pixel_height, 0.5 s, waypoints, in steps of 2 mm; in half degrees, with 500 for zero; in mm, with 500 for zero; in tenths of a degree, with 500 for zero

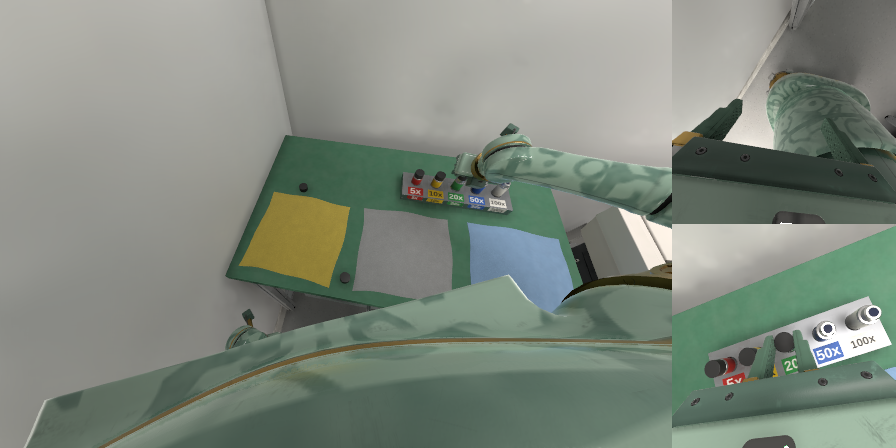R 366 489 427, 18 82 54, 95 0 -31, 26. L -204 792 -2, -1 100 0, 97 1 24, 110. Base. Camera 1352, 0 88 48, 100 0 0

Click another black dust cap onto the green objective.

R463175426500500500475 L269346280
